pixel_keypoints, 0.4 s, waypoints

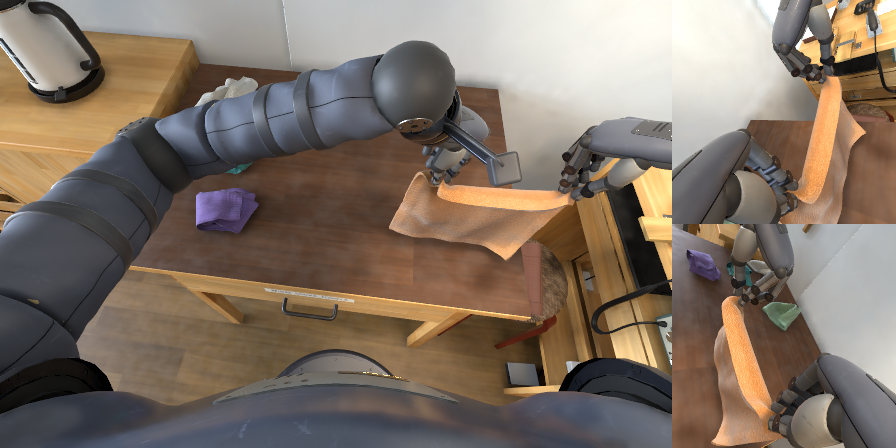R 342 -53 472, 0 47 88, -61 -70 37, 1, tips 16 37 126, 20 53 126, 2 52 126, -12 47 122, -27 49 109. L 159 -73 483, 0 47 88, -80 54 -28, 0, tips 13 -36 125, 21 -50 126, 5 -51 125, -12 -47 122, -27 -49 109. Base. Head 0 62. Camera 1457, 0 -47 -88

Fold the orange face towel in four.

R789391539731477532722466528t503539480i499478490m503489494r500500500l500501500 L629368538596458529607445531t506464482i498521491m500509495r500500500l499500500 B500500500
